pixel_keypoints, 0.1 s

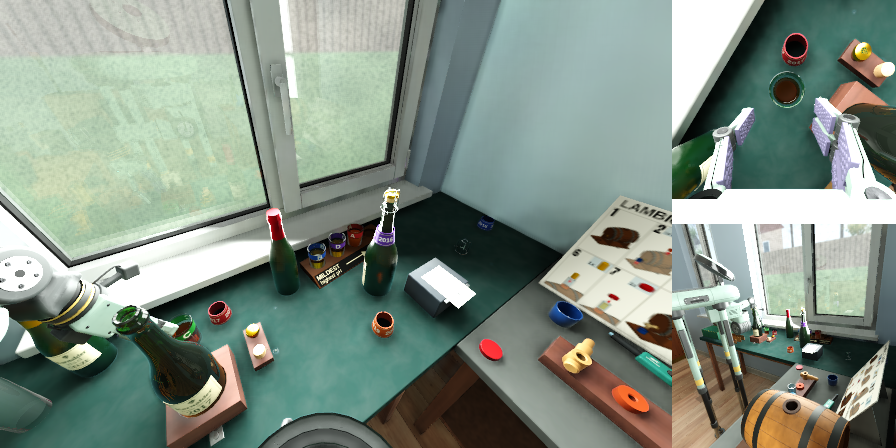R -378 209 466, 12 59 80, 92 25 -32, 74. Base. Head -6 38. Camera 579, 0 -79 -61

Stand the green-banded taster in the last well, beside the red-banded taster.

R266626522305640517334667515 B500500500 E500500
